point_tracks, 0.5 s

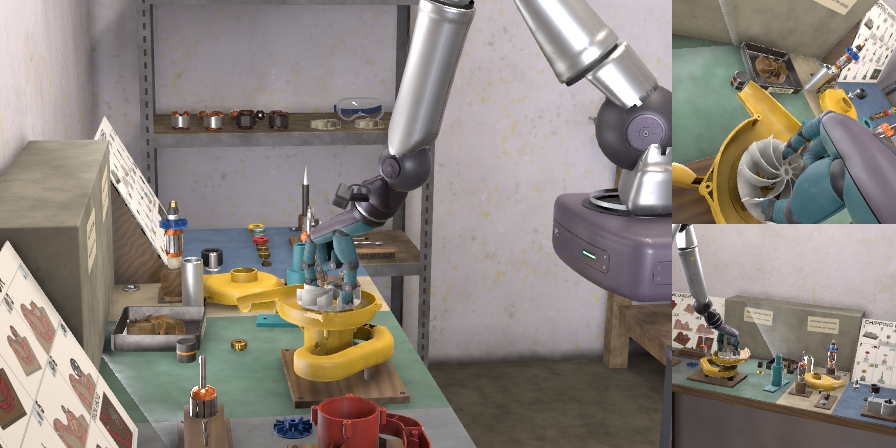R -11 99 1639, -5 97 22, -77 -18 61, 29, tips 14 15 124, 15 74 125, 6 45 63, -10 42 56, -22 41 51. Base. Camera 604, 1 -97 -23
0: (331.7, 211.0, 1.612)
1: (340.5, 292.9, 1.624)
2: (315.4, 285.8, 1.654)
3: (0.014, 0.015, 0.124)
4: (0.015, 0.074, 0.125)
5: (0.006, 0.045, 0.063)
6: (-0.010, 0.042, 0.056)
7: (-0.022, 0.041, 0.051)
base: (0.000, 0.000, 0.000)

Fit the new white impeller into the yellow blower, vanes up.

0: (331.4, 220.3, 1.615)
1: (336.3, 300.8, 1.632)
2: (318.8, 295.8, 1.653)
3: (0.016, 0.026, 0.123)
4: (0.017, 0.065, 0.124)
5: (0.006, 0.045, 0.062)
6: (-0.010, 0.042, 0.057)
7: (-0.021, 0.040, 0.052)
